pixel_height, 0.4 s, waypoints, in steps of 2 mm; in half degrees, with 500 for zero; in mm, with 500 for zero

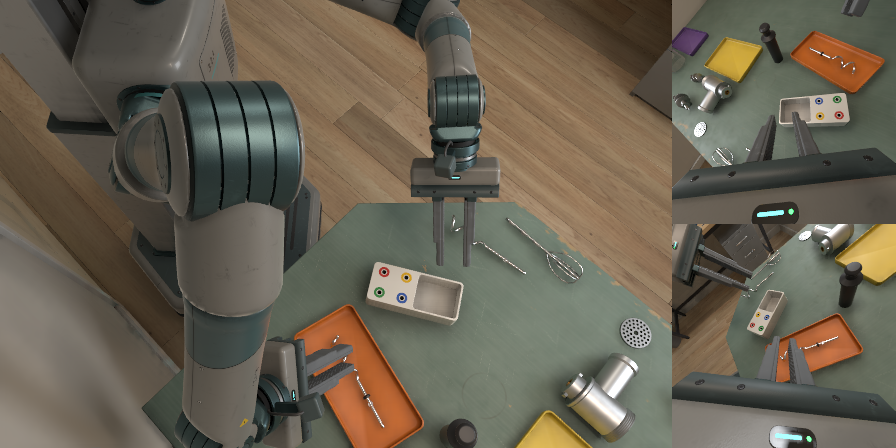R 15 833 122, 55 74 40, 8 43 -90, 17. L 198 852 290, 9 77 -64, -97 20 10, 30. Camera 1773, 1 93 38, 100 -1 0

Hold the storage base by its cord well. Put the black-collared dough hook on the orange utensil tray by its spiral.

R342359470500500499500 L451254461500500500500
